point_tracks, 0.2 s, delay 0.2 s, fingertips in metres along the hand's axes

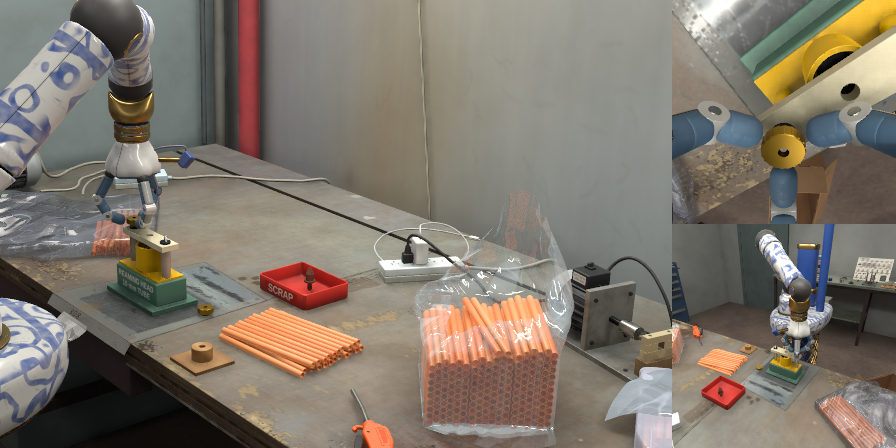R -344 0 1855, -3 95 32, -44 27 -86, 30, tips 0 -23 133, 20 12 132, -20 11 132. Base. Camera 718, 2 -95 -32
0: (131.8, 155.0, 1.817)
1: (142.5, 219.0, 1.876)
2: (124.8, 227.0, 1.833)
3 thumb: (0.000, -0.023, 0.133)
4 index: (0.020, 0.012, 0.132)
5 middle: (-0.020, 0.011, 0.132)
base: (0.000, 0.000, 0.000)

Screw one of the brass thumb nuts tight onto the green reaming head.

0: (131.9, 155.1, 1.817)
1: (142.1, 220.3, 1.870)
2: (125.3, 225.7, 1.840)
3 thumb: (0.000, -0.019, 0.133)
4 index: (0.014, 0.009, 0.132)
5 middle: (-0.016, 0.009, 0.132)
